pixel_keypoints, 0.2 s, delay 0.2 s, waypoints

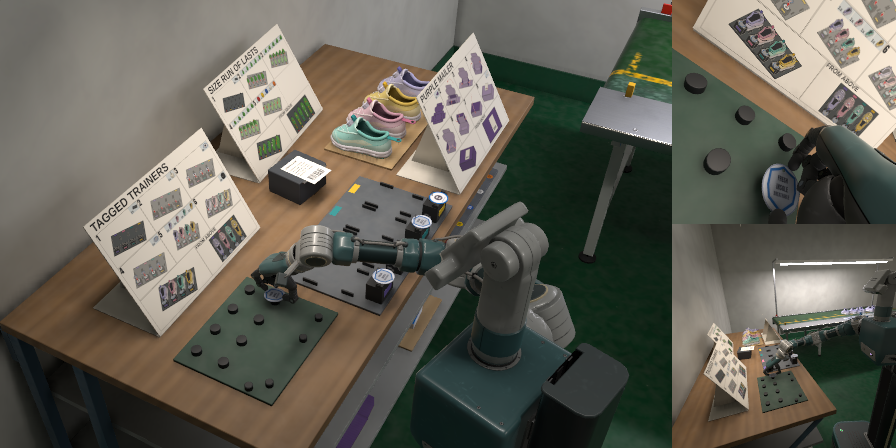R -139 165 1765, -1 76 65, -84 -36 41, 26, tips 16 18 106, 16 76 108, 6 43 72, -10 41 64, -22 39 58. Base. Camera 2115, 0 -76 -65

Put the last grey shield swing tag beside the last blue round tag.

R441519485450582487436572485t500499500i500500500m500500500r500499501l500500500 B500500500
